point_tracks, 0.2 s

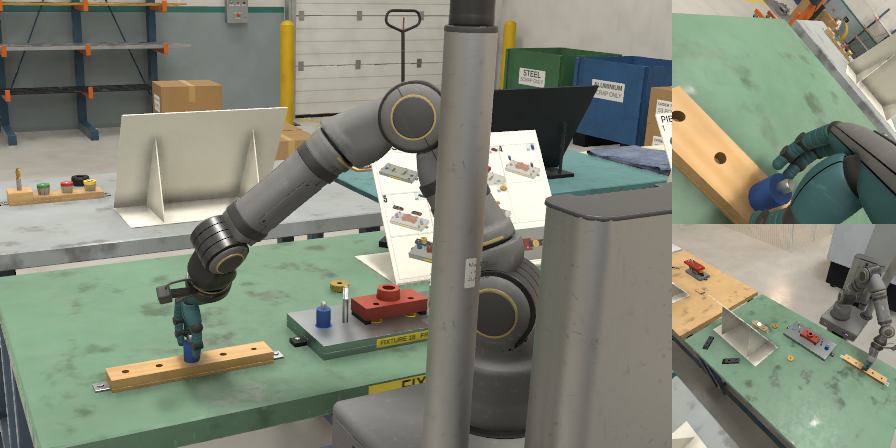R -219 182 1279, -2 96 28, -44 -26 86, 40, tips 13 13 104, 20 66 106, 5 66 105. Base. Camera 578, 2 -96 -28
0: (187.9, 268.4, 1.245)
1: (196.0, 351.3, 1.253)
2: (184.4, 336.3, 1.304)
3: (0.013, 0.013, 0.104)
4: (0.020, 0.066, 0.106)
5: (0.005, 0.066, 0.105)
base: (0.000, 0.000, 0.000)

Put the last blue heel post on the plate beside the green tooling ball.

0: (188.2, 268.4, 1.246)
1: (195.8, 350.8, 1.255)
2: (184.9, 336.7, 1.303)
3: (0.013, 0.016, 0.104)
4: (0.020, 0.062, 0.106)
5: (0.005, 0.063, 0.105)
